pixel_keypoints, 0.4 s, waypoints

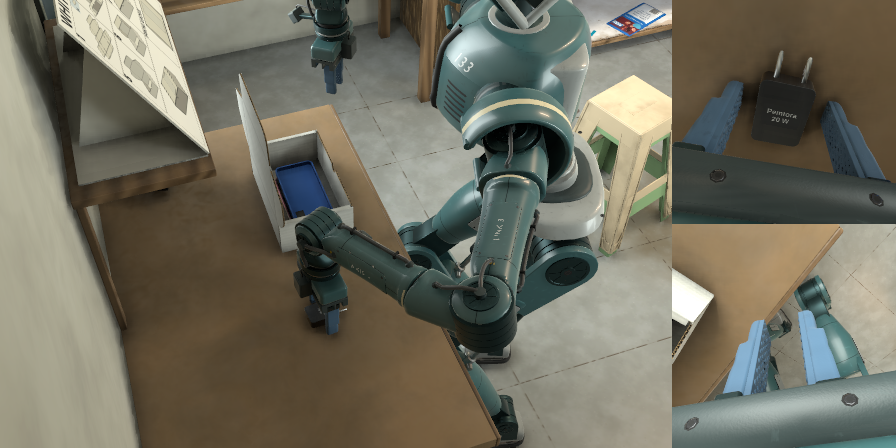R -3 -287 1697, 4 67 74, 36 -70 62, 24. L -22 152 1451, 2 68 74, 40 67 -63, 64. Base. Camera 1184, -3 -68 -74

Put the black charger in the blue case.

R495214500 L485563500493646507481612494
